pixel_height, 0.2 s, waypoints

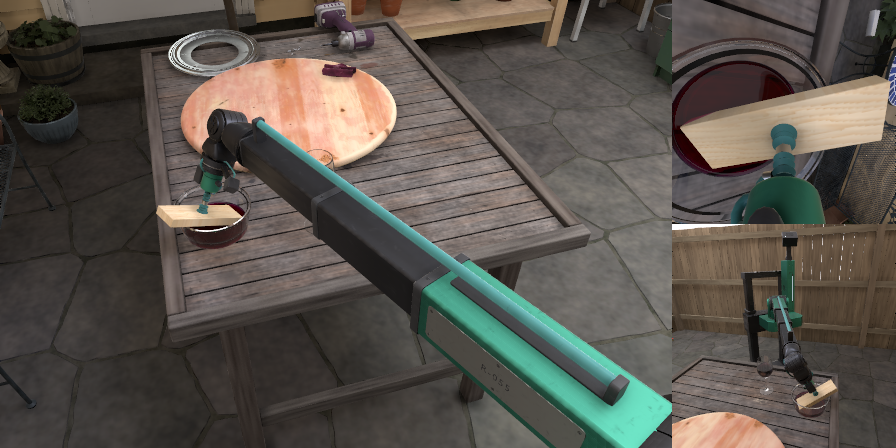R -291 802 941, -35 88 -33, -66 -48 -58, 0. Camera 869, 0 67 75, 100 1 0

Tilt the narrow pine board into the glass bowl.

R201210067500500500540
